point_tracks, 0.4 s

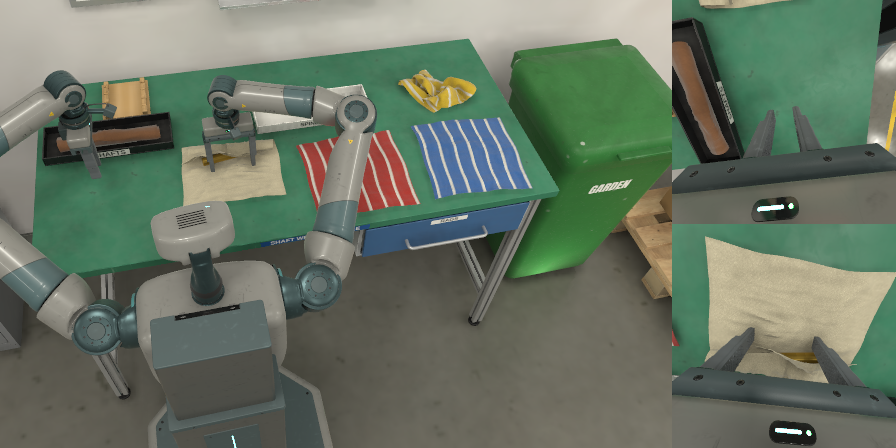R -293 -173 1766, -4 60 80, -97 17 -18, 104. L -618 -144 1598, -5 60 80, 24 78 -58, 32. Base. Camera 2195, 5 -60 -80
0: (227.8, 131.9, 1.670)
1: (253.4, 159.0, 1.777)
2: (209.8, 165.6, 1.755)
10: (81.3, 133.7, 1.502)
11: (94.5, 174.5, 1.583)
12: (94.3, 159.7, 1.613)
base: (0.000, 0.000, 0.000)

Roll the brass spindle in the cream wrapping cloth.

0: (227.0, 128.8, 1.678)
1: (252.6, 156.0, 1.785)
2: (209.1, 162.5, 1.762)
